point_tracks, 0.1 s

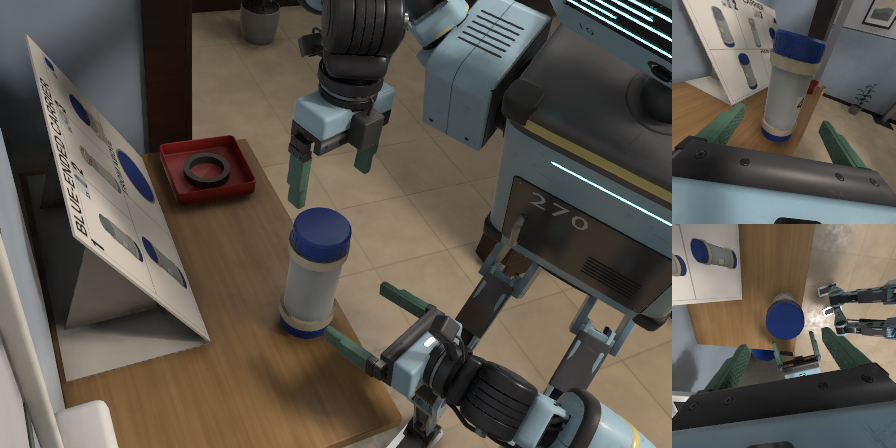R -5 -55 777, -15 71 69, 71 -41 57, 100. L 35 119 863, -75 -42 51, 66 -44 60, 104. Camera 782, 15 -71 -69
0: (346.4, 92.9, 0.694)
1: (293.0, 196.6, 0.742)
2: (364.7, 159.6, 0.811)
10: (435.3, 359.8, 0.802)
11: (389.6, 288.8, 0.901)
12: (330.0, 337.7, 0.826)

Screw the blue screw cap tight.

done
